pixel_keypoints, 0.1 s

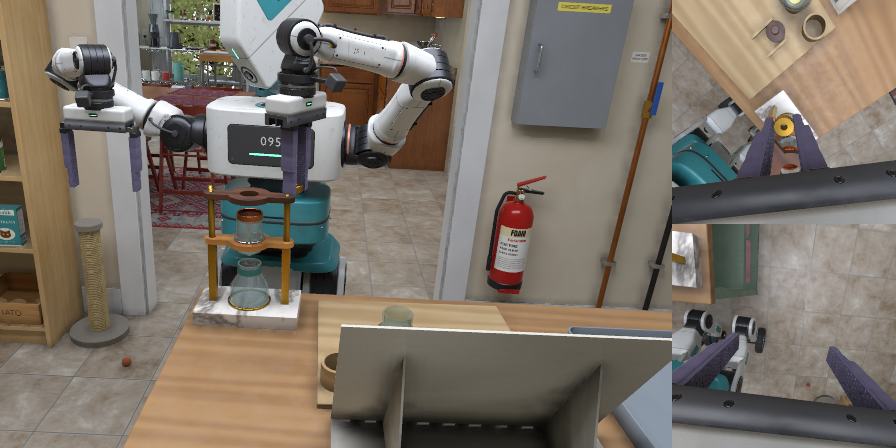R -504 -90 1219, -5 93 36, -100 -7 4, 128. L -75 -71 1026, -5 93 35, -49 29 -82, 27. Base. Camera 608, 5 -93 -36

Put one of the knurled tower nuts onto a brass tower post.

R265356500303441500237434500 L433332511427432516437426506 B500500500
